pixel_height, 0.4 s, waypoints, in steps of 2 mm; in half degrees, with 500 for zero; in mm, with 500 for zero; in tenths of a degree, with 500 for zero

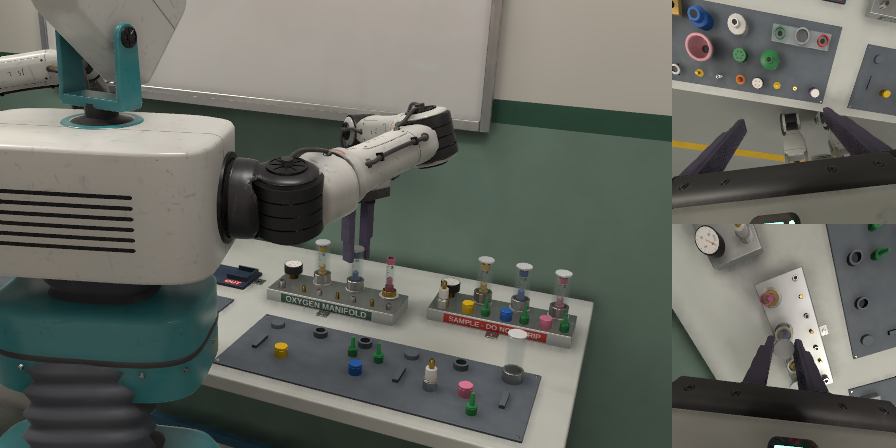R 58 567 1397, 0 100 0, -77 0 -63, 32. L -405 428 1228, 0 100 0, 100 0 -9, 128. Base. Camera 1435, 1 34 94, 100 -3 0

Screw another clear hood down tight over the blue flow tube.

R356253434500536500494 L099208504 B500500500
